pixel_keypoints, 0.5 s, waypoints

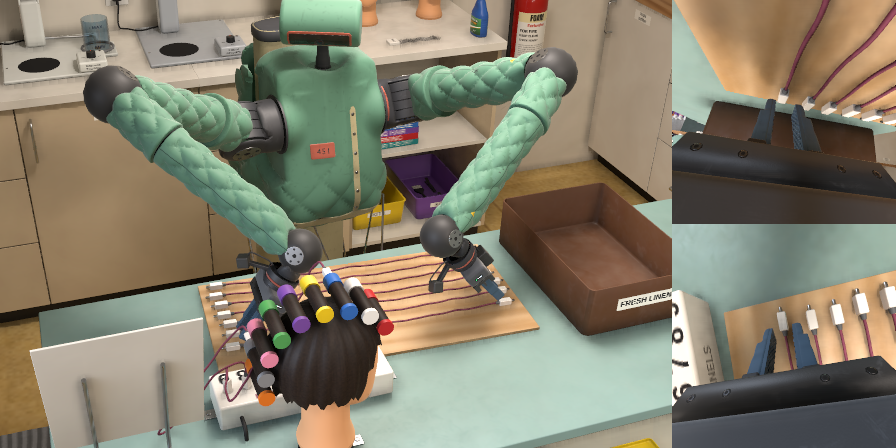R -186 215 1876, -55 78 30, -26 -50 83, 23. L 344 143 2001, 62 56 55, -27 -50 82, 23. Base. Camera 1210, 0 -85 -52

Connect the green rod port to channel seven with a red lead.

R431609505401684505399666505 L635566509659601509667618509 B500500500
